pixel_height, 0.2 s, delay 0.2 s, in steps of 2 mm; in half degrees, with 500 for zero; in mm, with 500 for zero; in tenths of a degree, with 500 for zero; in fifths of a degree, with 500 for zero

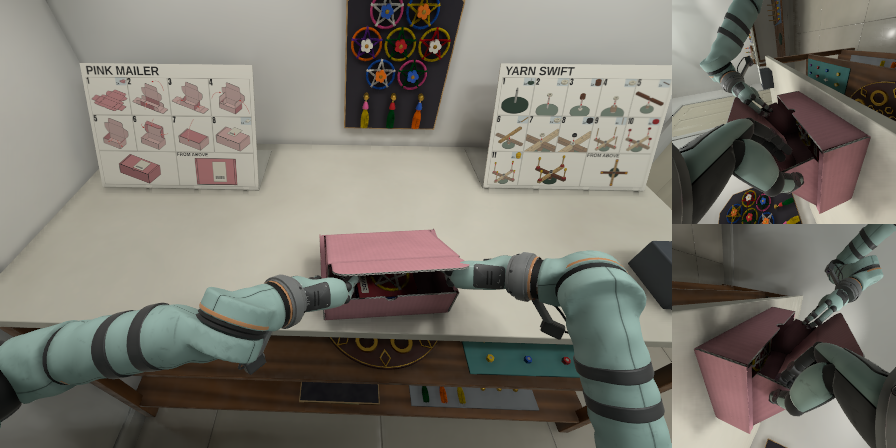R 191 435 327, -11 61 79, -99 -5 -10, 0, tips 11 29 103, 18 37 104, 4 44 101. L -10 429 291, 2 62 78, -100 6 -2, 26, tips 12 -20 104, 17 -59 105, 4 -59 105. Base. Head 0 35. Camera 1318, 0 72 70, 100 0 0

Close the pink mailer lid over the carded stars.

R445264440499499499500t506524490i496480487m500500500 L300279454478488498499t500500500i500500500m500499500 B500500500
